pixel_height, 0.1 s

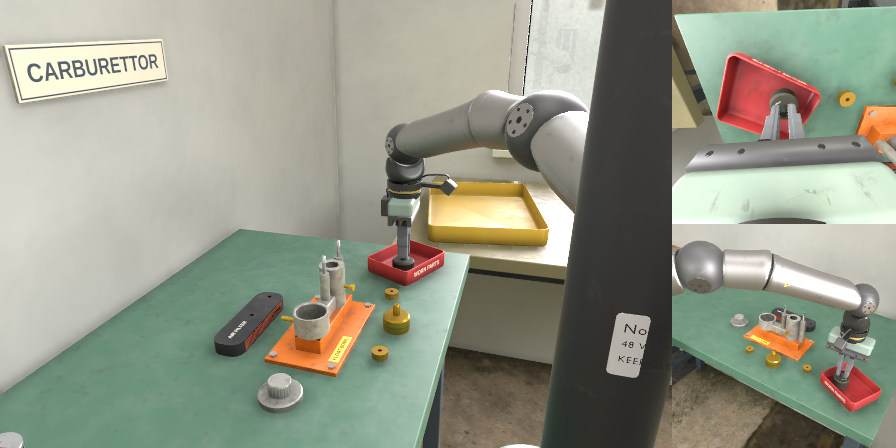R 125 428 945, 0 100 0, -29 0 -96, 11. Camera 482, -1 36 93, 100 3 0

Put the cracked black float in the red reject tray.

R403251052500500500511
